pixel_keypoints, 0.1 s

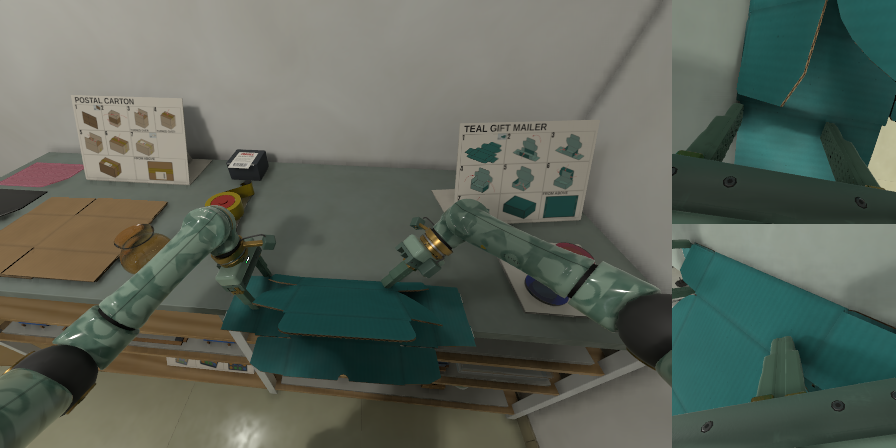R 120 133 580, -67 67 33, 67 35 66, 0. L -184 155 613, 26 72 64, -10 68 -72, 80. Base. Head 5 43. Camera 1390, 0 -73 -69

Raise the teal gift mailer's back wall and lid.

R590538510548585510552588510 L399551512417627506430571514 B500500500
